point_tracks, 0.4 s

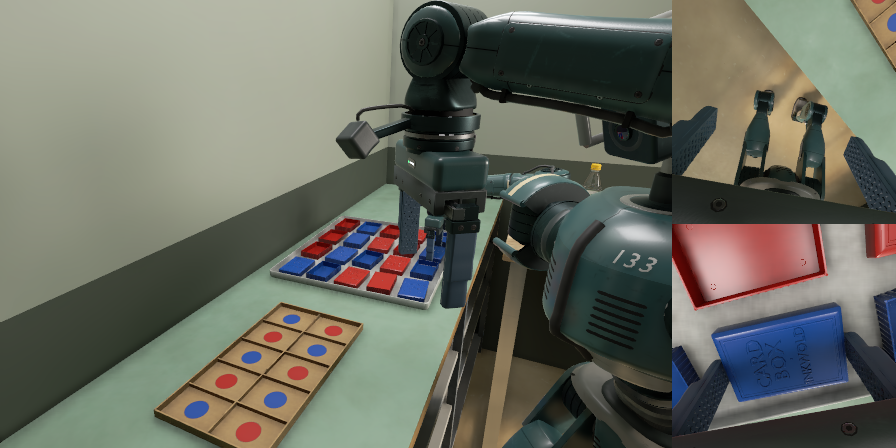R 310 82 1319, 1 94 34, 45 -31 84, 98. L 94 42 428, 0 94 34, -18 -33 93, 110. Base. Camera 549, 0 -94 -34
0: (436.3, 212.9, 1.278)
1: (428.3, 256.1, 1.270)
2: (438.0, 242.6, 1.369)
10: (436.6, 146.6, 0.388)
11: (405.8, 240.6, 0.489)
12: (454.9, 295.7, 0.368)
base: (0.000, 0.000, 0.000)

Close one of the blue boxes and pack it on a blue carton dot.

0: (439.5, 197.1, 1.262)
1: (431.2, 239.9, 1.262)
2: (439.1, 227.9, 1.352)
